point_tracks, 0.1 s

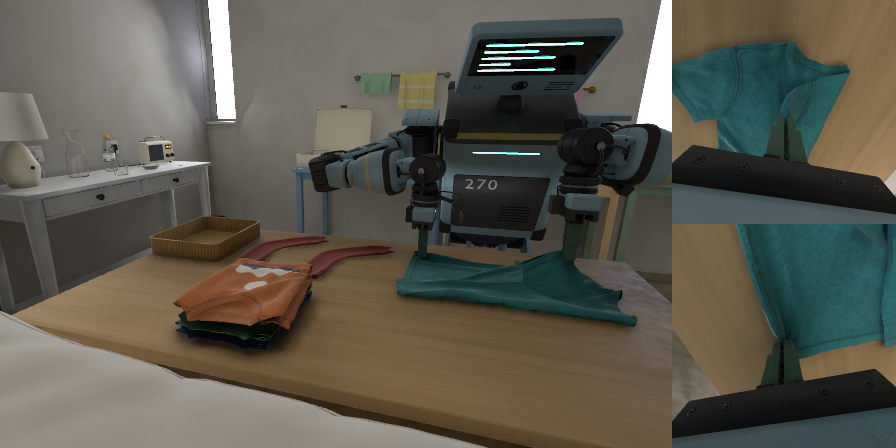R 217 70 955, 0 96 28, -32 26 -91, 3. L 465 57 759, -3 98 19, -28 17 -94, 3. Base. Camera 354, 0 -96 -27
0: (424.5, 204.3, 0.922)
1: (421.9, 249.3, 0.966)
2: (420.8, 252.3, 0.945)
10: (576.8, 191.9, 0.736)
11: (569.6, 253.2, 0.748)
12: (566.3, 250.4, 0.770)
base: (0.000, 0.000, 0.000)

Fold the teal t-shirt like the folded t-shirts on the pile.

0: (424.5, 204.3, 0.922)
1: (421.9, 249.2, 0.966)
2: (420.8, 252.4, 0.944)
10: (580.5, 184.0, 0.719)
11: (573.5, 247.2, 0.728)
12: (569.9, 244.6, 0.751)
